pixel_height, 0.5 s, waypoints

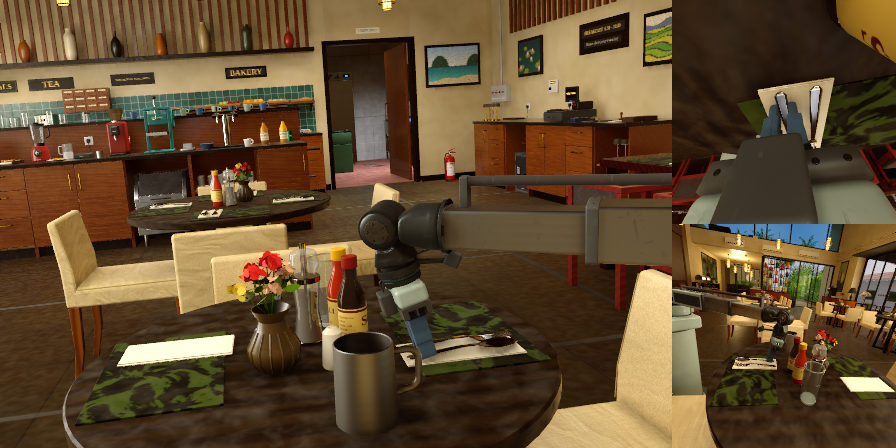R 119 391 959, 25 97 4, -15 0 99, 13. Camera 415, -1 18 98, 100 7 0

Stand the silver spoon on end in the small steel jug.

R402251202492501558487
